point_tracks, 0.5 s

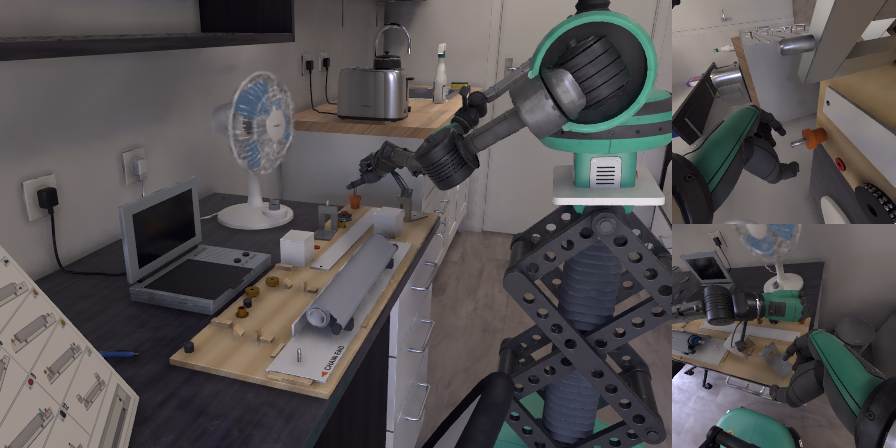R 274 -159 1551, -11 90 -42, -93 6 37, 28, tips 15 17 124, 16 77 126, 6 44 74, -10 41 66, -21 39 60. L 59 -114 1624, -74 38 56, -49 27 -83, 30, tips 15 -15 125, 15 -78 125, 6 -44 74, -10 -41 66, -22 -39 60. Base. Camera 511, 0 -94 -33
0: (437.6, 127.6, 1.602)
1: (444.9, 163.5, 1.542)
2: (427.3, 165.3, 1.560)
3: (0.015, 0.017, 0.124)
4: (0.016, 0.077, 0.126)
5: (0.006, 0.044, 0.074)
6: (-0.010, 0.041, 0.066)
7: (-0.021, 0.039, 0.060)
10: (389.1, 164.5, 1.557)
11: (351.5, 184.7, 1.604)
12: (359.7, 180.9, 1.645)
13: (0.015, -0.015, 0.125)
14: (0.015, -0.078, 0.125)
15: (0.006, -0.044, 0.074)
16: (-0.010, -0.041, 0.066)
17: (-0.022, -0.039, 0.060)
base: (0.000, 0.000, 0.000)

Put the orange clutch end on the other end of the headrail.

0: (437.6, 127.6, 1.602)
1: (444.9, 163.5, 1.542)
2: (427.4, 165.3, 1.560)
10: (388.3, 177.8, 1.571)
11: (350.8, 197.1, 1.618)
12: (359.0, 192.9, 1.659)
15: (0.006, -0.044, 0.075)
16: (-0.010, -0.040, 0.065)
17: (-0.021, -0.039, 0.060)
